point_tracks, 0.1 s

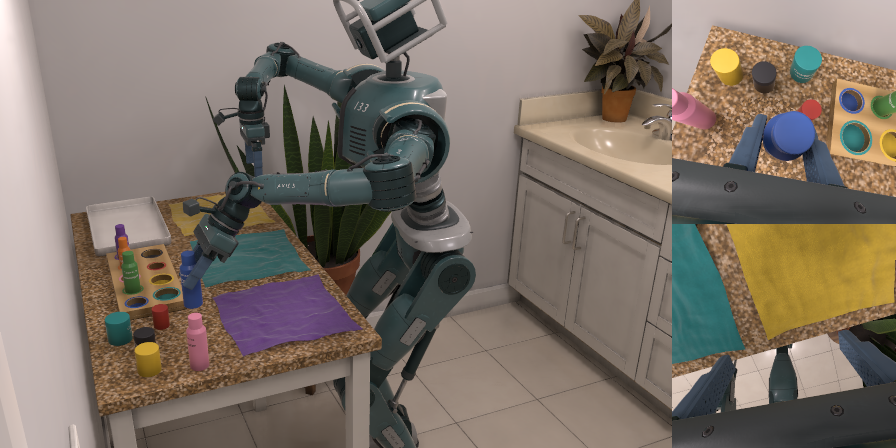R -221 -158 1909, 1 91 40, -29 -38 88, 110. L -292 106 1399, -56 82 11, -37 -36 86, 37. Base. Camera 785, -1 -91 -40
0: (250.5, 121.3, 1.861)
1: (257.8, 172.2, 1.852)
2: (248.6, 157.2, 1.966)
10: (220.0, 226.6, 1.386)
11: (184.6, 270.3, 1.424)
12: (190.0, 282.6, 1.375)
base: (0.000, 0.000, 0.000)

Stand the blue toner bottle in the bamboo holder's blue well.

10: (205.4, 221.7, 1.399)
11: (170.7, 264.3, 1.439)
12: (174.2, 276.1, 1.392)
